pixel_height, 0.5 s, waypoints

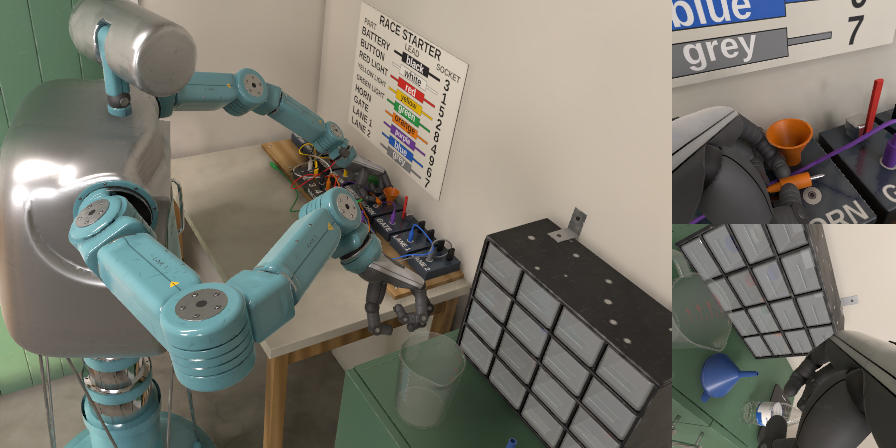R 164 698 707, 14 87 -48, 96 0 29, 12, tips 17 28 107, 17 66 108, 7 43 74. L 201 951 1467, 27 81 -52, -89 0 -45, 0, tips 19 -34 107, 20 -56 108, 6 -43 70. Base. Camera 994, 5 58 82, 100 -9 0

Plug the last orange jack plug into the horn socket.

R400335296t500500500i500501500m500500500 L370200048500486500499t500495498i500505498m500500494 B500500500
